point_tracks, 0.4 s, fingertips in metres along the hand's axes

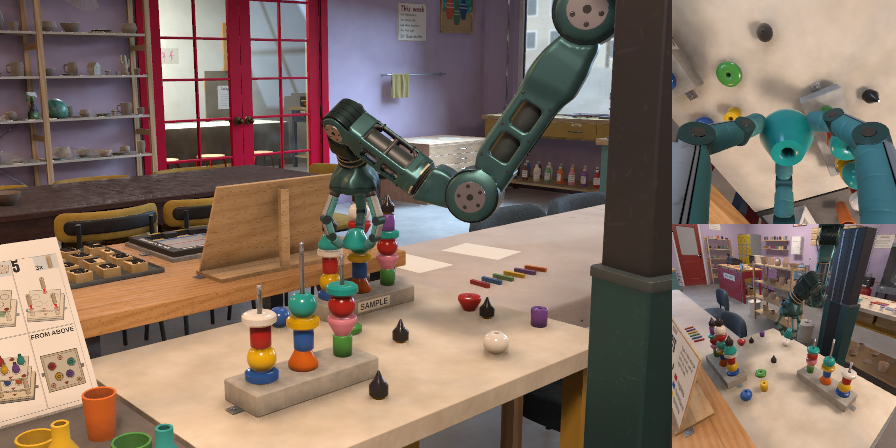R 38 30 1525, 2 98 19, -24 19 -95, 45, tips 0 -28 151, 28 16 152, -27 16 152. Base. Camera 549, -1 -98 -19
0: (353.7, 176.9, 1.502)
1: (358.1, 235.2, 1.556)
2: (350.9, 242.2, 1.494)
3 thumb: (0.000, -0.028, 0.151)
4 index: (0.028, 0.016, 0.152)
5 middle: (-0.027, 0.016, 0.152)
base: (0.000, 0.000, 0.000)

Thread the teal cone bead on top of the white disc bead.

0: (308.1, 160.6, 1.453)
1: (311.1, 222.0, 1.500)
2: (307.5, 227.2, 1.451)
3 thumb: (0.000, 0.001, 0.136)
4 index: (-0.011, -0.005, 0.127)
5 middle: (0.011, -0.004, 0.128)
